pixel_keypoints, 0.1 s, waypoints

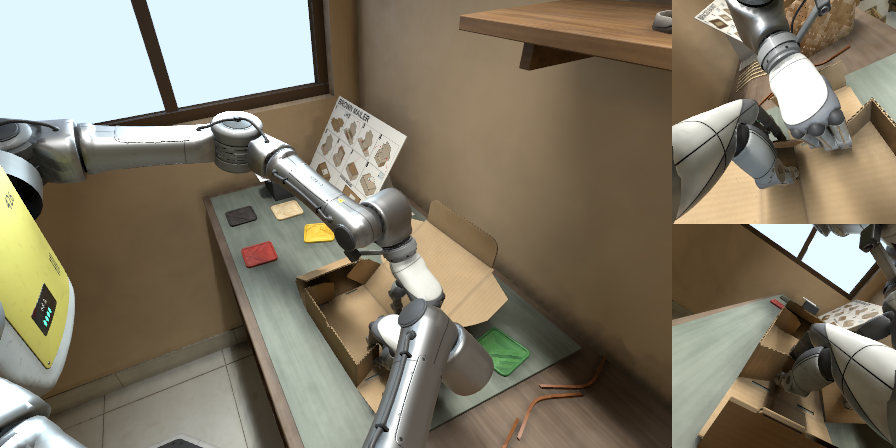R 80 262 759, -15 68 72, -45 -69 56, 0, tips 18 47 133, 19 60 135, 7 48 67, -11 47 60. L 146 195 771, -2 76 65, -67 -49 55, 27, tips 14 -21 134, 16 -81 135, 7 -47 81, -11 -44 71. Base. Camera 690, -6 -82 -58

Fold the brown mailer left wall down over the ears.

R555657503541709503536695503t505532482i505469483m500500500r500499500 L584581520560622524576643534t500500500i500500500m500500500r500499500 B500500500
